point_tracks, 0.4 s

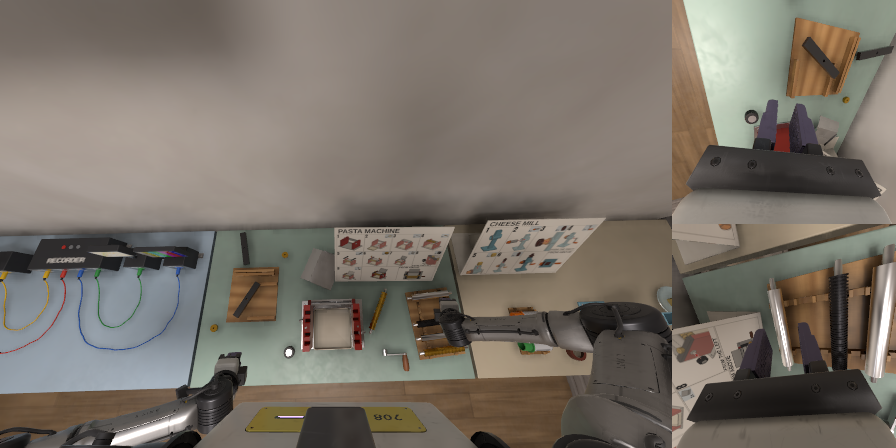R 405 305 826, 30 -2 95, 10 99 -1, 35. L -305 408 668, -21 3 98, 5 -100 4, 18. Base. Head 0 69. Camera 1876, 0 -36 -93
0: (451.2, 320.0, 0.711)
1: (444.0, 298.3, 0.826)
2: (445.6, 313.2, 0.825)
10: (221.3, 387.4, 0.551)
11: (233.3, 353.3, 0.669)
12: (232.4, 366.5, 0.668)
base: (0.000, 0.000, 0.000)
head: (0.002, 1.200)

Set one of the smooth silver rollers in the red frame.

0: (449.6, 310.2, 0.760)
1: (433.3, 291.5, 0.880)
2: (434.9, 305.4, 0.880)
10: (221.4, 387.4, 0.551)
11: (233.3, 353.3, 0.669)
12: (232.4, 366.5, 0.668)
head: (0.005, 1.200)
